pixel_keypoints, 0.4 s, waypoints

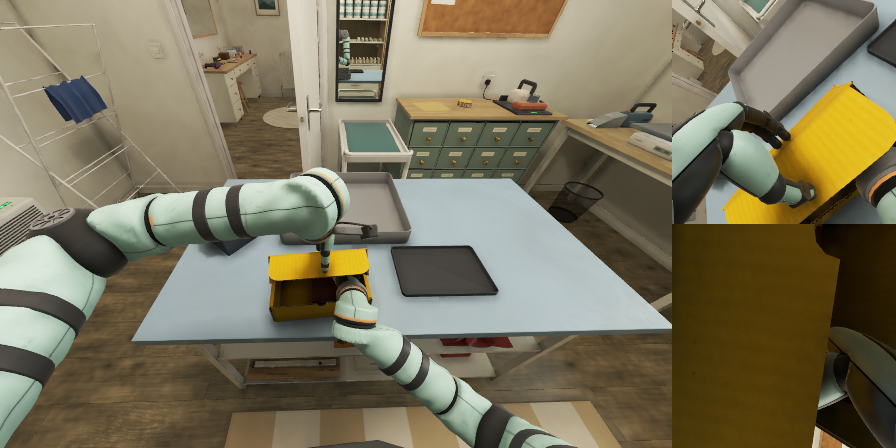R 47 133 607, 48 7 88, -65 -64 41, 14, tips 13 26 104, 18 52 105, 3 53 105. L -24 66 468, 1 83 55, 11 55 -83, 51, tips 12 -8 104, 18 -71 105, 3 -71 105. Base. Head -5 34. Camera 554, 1 -74 -68

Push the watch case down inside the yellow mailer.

R493585508521584504510567509t500500500i500500500m500500500 L485470500488564505486532495t500501500m500501500 B500500500 E500501
